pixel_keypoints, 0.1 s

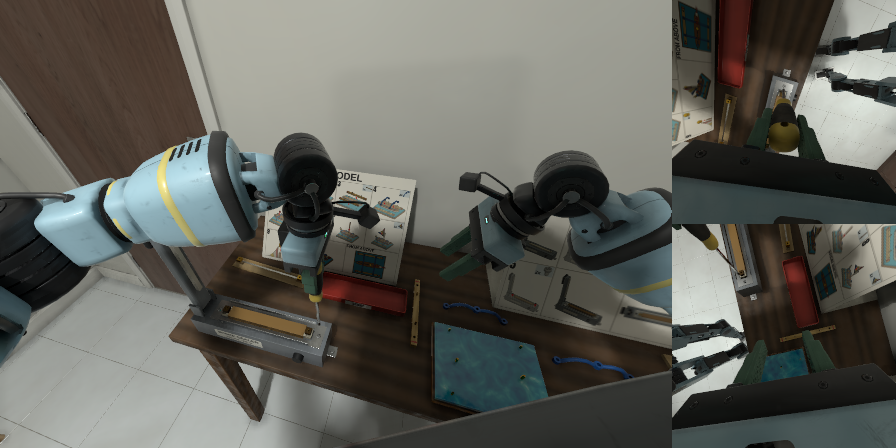R 205 67 489, -44 58 69, 30 -63 72, 50. L -37 91 464, 1 76 65, -22 63 -74, 33. Base. Head -10 41. Camera 642, 0 -75 -66

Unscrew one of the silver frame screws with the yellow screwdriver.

R668497500 L473504509474586539482575480 B500500500 E500500
